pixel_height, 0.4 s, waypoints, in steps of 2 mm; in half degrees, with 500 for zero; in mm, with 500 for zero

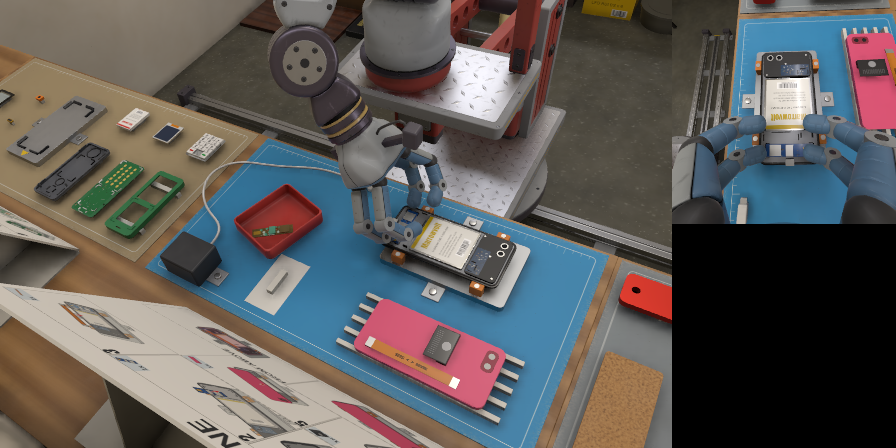R 40 560 474, 48 83 -29, -53 1 -85, 35, tips 18 -25 130, 18 27 130, -18 28 131, -18 -27 131. Camera 1404, -9 76 65, 99 12 0

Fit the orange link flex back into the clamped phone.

R405258426510500517478t500510500i500489500m500489500r500511500
